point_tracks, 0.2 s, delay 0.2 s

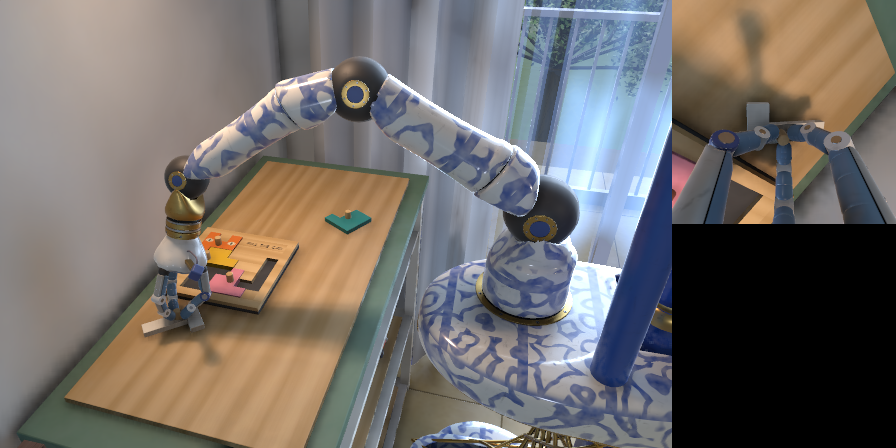R -290 158 1015, -16 94 29, -99 -15 -5, 12, tips 0 -15 145, 11 7 145, -12 7 144. Base. Camera 729, -2 -83 -56
0: (180.5, 248.5, 0.979)
1: (184.2, 311.1, 1.015)
2: (166.7, 308.7, 1.014)
3: (0.000, -0.015, 0.145)
4: (0.011, 0.007, 0.145)
5: (-0.012, 0.007, 0.144)
base: (0.000, 0.000, 0.000)

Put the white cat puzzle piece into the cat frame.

0: (180.6, 248.9, 0.980)
1: (181.2, 311.0, 1.016)
2: (170.1, 309.5, 1.015)
3: (0.000, -0.005, 0.140)
4: (-0.003, -0.002, 0.136)
5: (0.002, -0.001, 0.137)
